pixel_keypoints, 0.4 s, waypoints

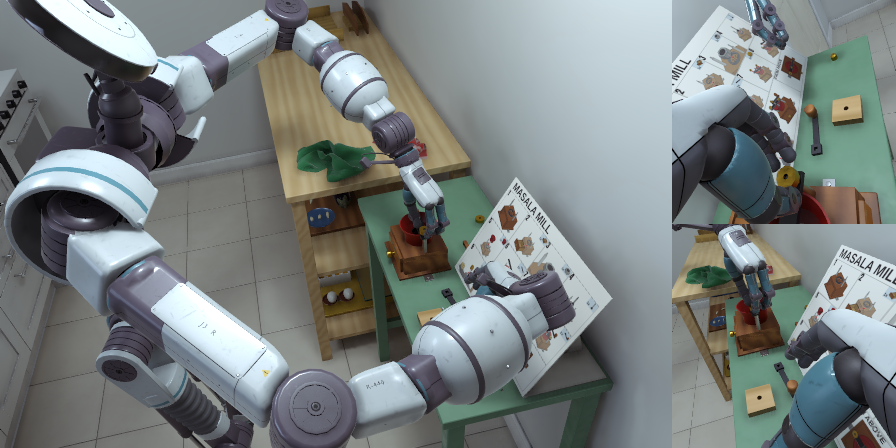R 275 167 1206, -44 55 71, 36 -62 70, 119, tips 21 -14 152, 30 130 154, 6 130 154. L 225 5 1468, 13 77 63, -62 -43 65, 28, tips 21 -33 153, 34 -82 154, 9 -82 155. Base. Camera 1111, -11 -77 -63

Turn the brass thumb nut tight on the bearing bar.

R666576500t500500500i500500500m500500500 L585445500576499497596505503t500500500i500500500m500500500 B500500500
